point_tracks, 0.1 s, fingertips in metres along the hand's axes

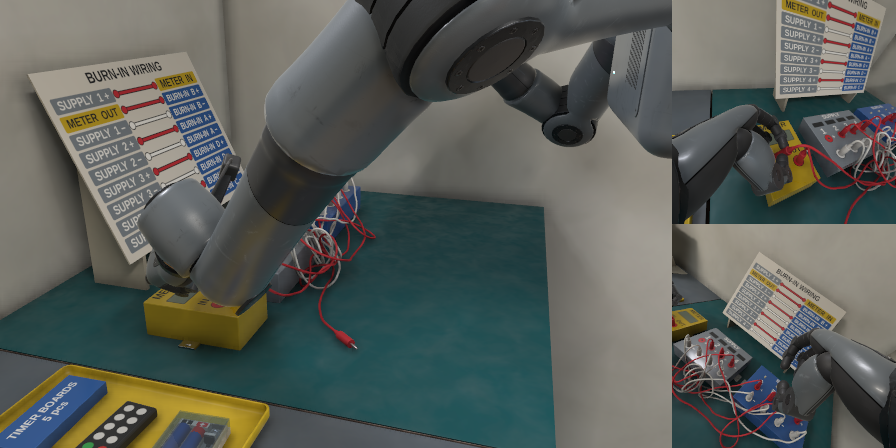R 18 -221 1063, -12 97 21, -99 -14 6, 7, tips 18 30 108, 25 63 109, 6 44 75, -13 40 67. L -158 66 775, 39 42 82, 90 1 -43, 0, tips 16 -35 107, 25 -55 109, 6 -45 63, -14 -43 56. Base. Camera 424, 0 -94 -35
0: (353.8, 29.7, 1.038)
1: (352.6, 100.3, 1.062)
2: (337.5, 98.4, 1.063)
3 thumb: (0.018, 0.030, 0.108)
4 index: (0.025, 0.063, 0.109)
5 middle: (0.006, 0.044, 0.075)
6 ring: (-0.013, 0.040, 0.067)
10: (155.6, 236.6, 0.677)
11: (220.4, 274.2, 0.771)
12: (207.9, 273.5, 0.779)
13 thumb: (0.016, -0.035, 0.107)
14 index: (0.025, -0.055, 0.109)
15 middle: (0.006, -0.045, 0.063)
16 ring: (-0.014, -0.043, 0.056)
base: (0.000, 0.000, 0.000)

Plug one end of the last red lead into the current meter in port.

0: (353.7, 29.7, 1.038)
1: (352.5, 100.3, 1.062)
2: (337.4, 98.4, 1.063)
3 thumb: (0.017, 0.030, 0.108)
4 index: (0.026, 0.063, 0.109)
5 middle: (0.006, 0.043, 0.074)
6 ring: (-0.013, 0.040, 0.068)
10: (149.5, 252.1, 0.675)
11: (221.2, 276.5, 0.771)
12: (208.7, 276.3, 0.781)
13 thumb: (0.020, -0.044, 0.103)
14 index: (0.024, -0.044, 0.101)
16 ring: (-0.013, -0.043, 0.056)
